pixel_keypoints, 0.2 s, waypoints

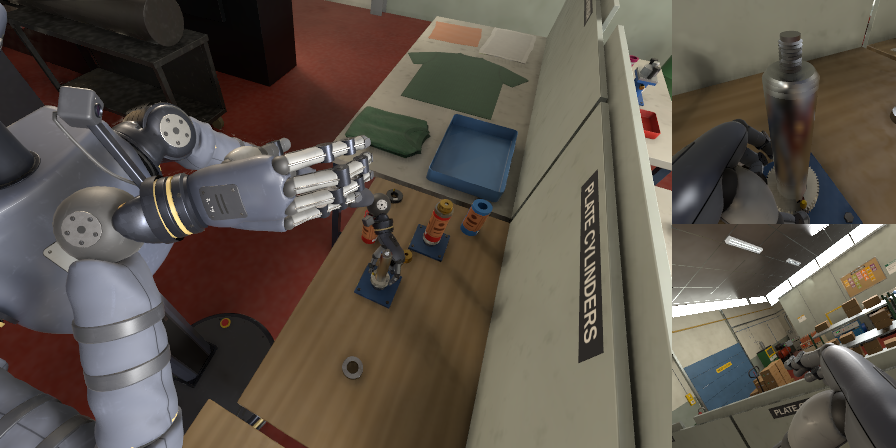R -21 -84 345, 62 -48 62, 76 19 -62, 96, tips 15 -12 123, 21 106 124, 4 106 125, -13 107 122, -28 104 102. L 142 162 973, -34 87 37, -81 -47 35, 35, tips 15 -12 124, 15 -79 125, 6 -45 62, -10 -43 56, -22 -42 51. Base. Camera 918, 2 -62 -79

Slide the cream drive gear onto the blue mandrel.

R389452500 L559531508539573505549583510t500487499i501511499m500500500r500500500l500500500 B500500500
